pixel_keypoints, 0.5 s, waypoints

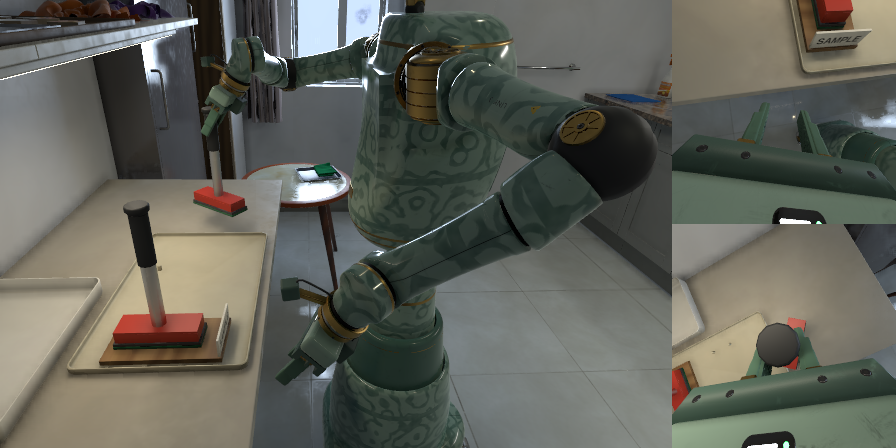R -314 -239 1093, -55 69 47, 19 -44 88, 29. L -69 215 670, -57 65 51, 29 -42 86, 40. Base. Camera 1427, 3 -89 -45

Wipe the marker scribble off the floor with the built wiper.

R395295498372357510375354487 L498647499462688500446729500 B471456549
